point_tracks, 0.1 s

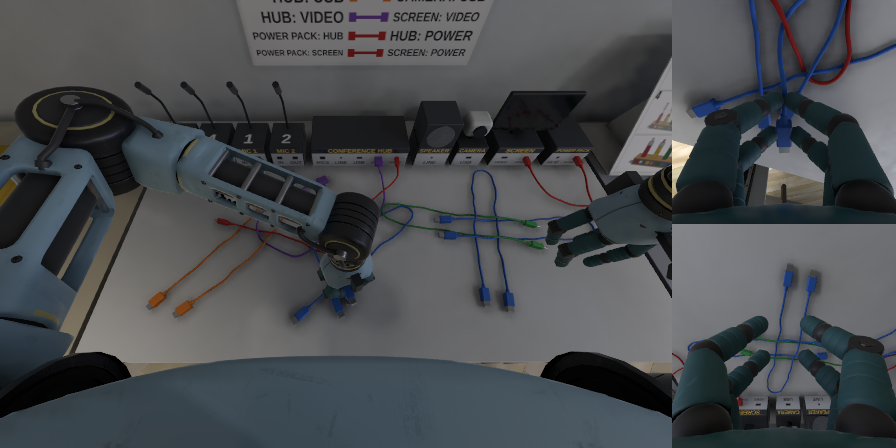R 369 40 414, 0 49 87, -100 0 0, 27, tips 19 -21 131, 19 22 131, -19 22 131, -19 -22 131. L 16 114 527, -1 50 87, 92 -34 20, 0, tips 18 7 132, 19 -8 131, -19 -12 131, -19 13 130. Base. Head 0 60. Camera 570, 0 -50 -87
0: (653.0, 206.5, 0.309)
1: (587.8, 248.4, 0.414)
2: (557.5, 248.5, 0.414)
3: (0.019, -0.021, 0.131)
4: (0.019, 0.022, 0.131)
5: (-0.019, 0.022, 0.131)
6: (-0.019, -0.022, 0.131)
10: (345.6, 257.2, 0.423)
11: (347.8, 278.9, 0.529)
12: (338.6, 282.7, 0.525)
13: (0.018, 0.007, 0.132)
14: (0.019, -0.008, 0.131)
15: (-0.019, -0.012, 0.131)
16: (-0.019, 0.013, 0.130)
base: (0.000, 0.000, 0.000)
head: (-0.001, 1.049)

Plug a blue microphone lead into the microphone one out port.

0: (653.1, 206.7, 0.309)
1: (587.7, 248.5, 0.414)
2: (557.5, 248.5, 0.414)
10: (366.1, 260.3, 0.432)
11: (363.3, 278.9, 0.540)
12: (357.1, 286.2, 0.533)
13: (0.018, -0.027, 0.106)
14: (0.019, 0.037, 0.089)
15: (-0.019, 0.031, 0.094)
16: (-0.019, -0.031, 0.094)
head: (-0.001, 1.047)
